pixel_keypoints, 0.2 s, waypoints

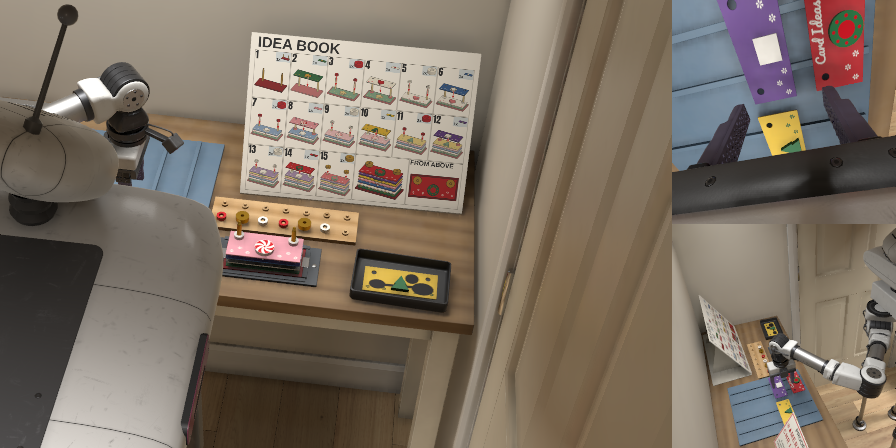R -360 -62 1981, -7 72 69, -9 69 -72, 74. Base. Camera 1434, 7 -72 -69

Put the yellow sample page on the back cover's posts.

R265367506276420506263471506 B500500500
